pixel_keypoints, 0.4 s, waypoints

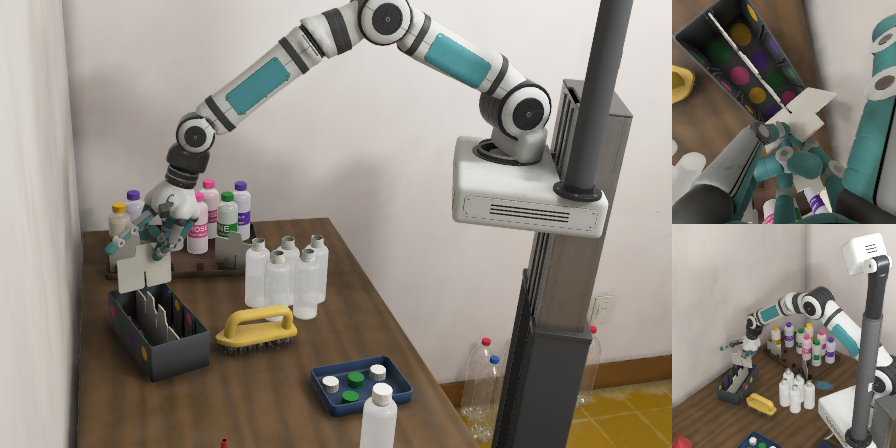R -348 59 1476, -34 91 23, -56 -40 73, 3, tips 0 -2 145, 112 -36 129, 6 12 145, -6 11 145, 20 7 93. Base. Camera 854, 6 -91 -41

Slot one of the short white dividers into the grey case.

R339488511324573512320568509t500521483i500500500m494488492r507488492l500500500
